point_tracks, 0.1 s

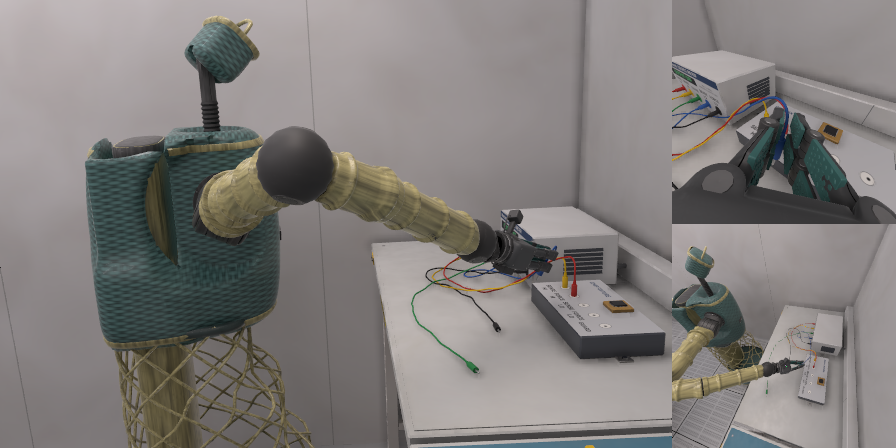R 460 76 1400, 79 18 58, 48 40 -78, 11. Base. Camera 1441, -5 -97 -24
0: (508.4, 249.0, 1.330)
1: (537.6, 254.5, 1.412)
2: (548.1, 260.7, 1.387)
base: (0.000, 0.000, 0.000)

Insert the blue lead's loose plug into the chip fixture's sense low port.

0: (507.5, 251.3, 1.347)
1: (547.5, 255.1, 1.406)
2: (553.3, 258.7, 1.388)
